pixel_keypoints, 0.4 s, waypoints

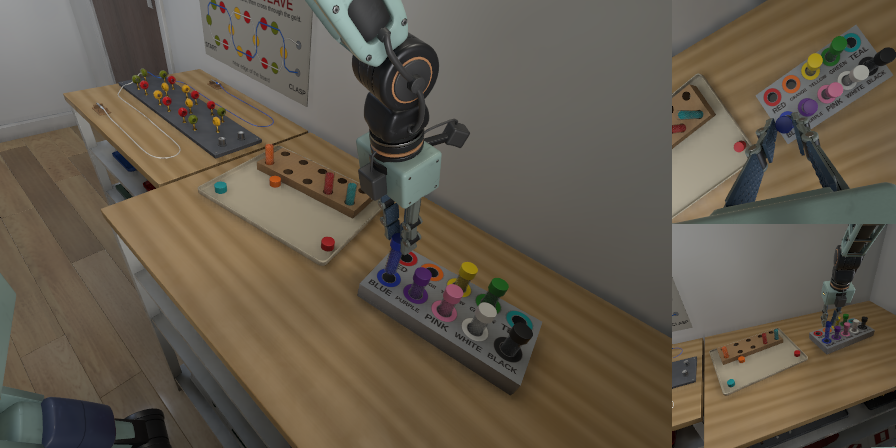R 102 17 577, 16 62 77, 55 59 -59, 27. Base. Camera 517, 10 -75 -65

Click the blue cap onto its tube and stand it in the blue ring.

R559439508557512494565524520 B500500500
